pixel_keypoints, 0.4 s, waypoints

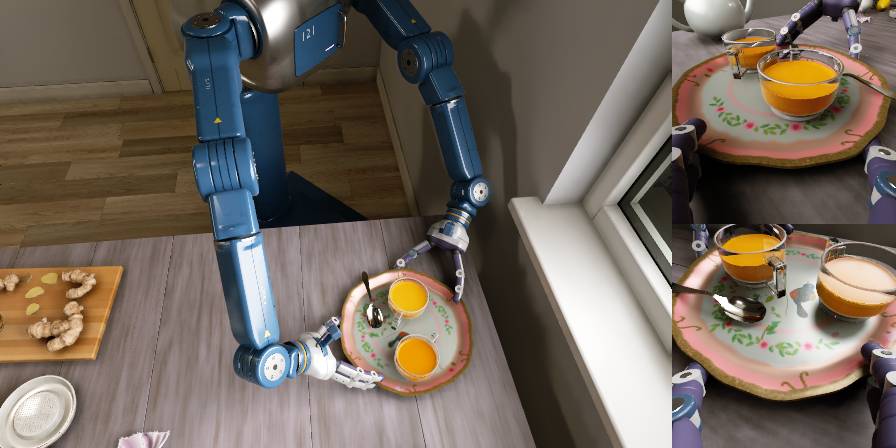R 37 255 893, 68 12 72, 49 66 -57, 126, tips 0 -75 146, 12 74 147, -12 73 147. L 204 131 991, -46 88 -13, -84 -38 38, 126, tips 0 75 145, 12 -74 147, -12 -73 147. Camera 880, 0 -61 -79

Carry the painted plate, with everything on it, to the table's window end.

R468699493494648494529737494t500500500i500500500m500494502 L615508506563557507622599506t500500500m500505502
